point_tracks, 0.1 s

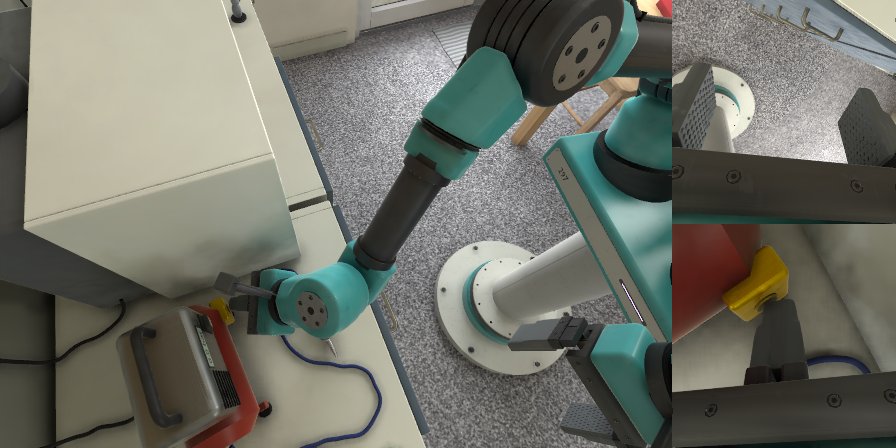R -158 135 565, -79 17 59, 0 -96 29, 0. L 242 172 375, -43 32 84, -53 -85 5, 94. Camera 1415, 0 -42 -91
0: (292.2, 300.3, 0.494)
1: (241.3, 309.1, 0.563)
2: (242.2, 296.9, 0.568)
10: (693.7, 386.1, 0.273)
11: (522.3, 332.6, 0.378)
12: (579.9, 421.3, 0.372)

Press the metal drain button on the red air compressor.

0: (296.5, 298.7, 0.492)
1: (245.5, 308.0, 0.561)
2: (246.3, 295.5, 0.567)
10: (693.5, 386.1, 0.273)
11: (522.2, 332.6, 0.378)
12: (579.8, 421.3, 0.372)
